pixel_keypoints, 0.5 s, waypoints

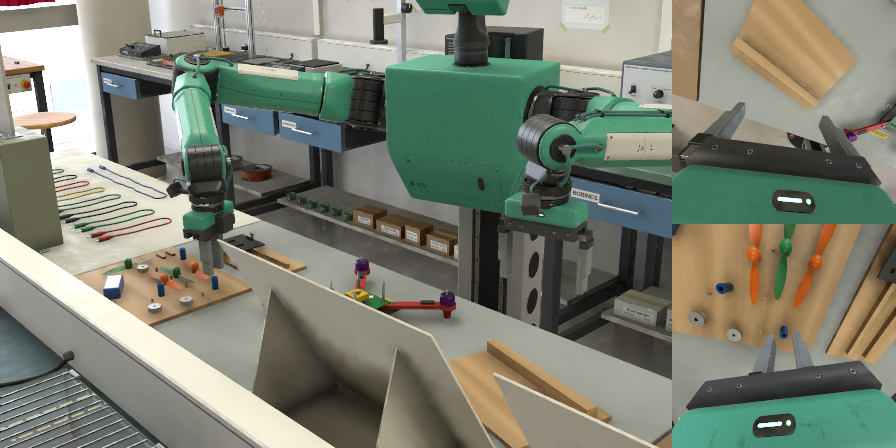R -243 82 1667, 3 94 33, 44 -31 84, 25. L 312 80 1270, 4 94 33, -79 -17 58, 110. Base. Camera 680, -4 -94 -33

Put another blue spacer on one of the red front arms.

R373492505372582505385570505 L707464500 B500500500
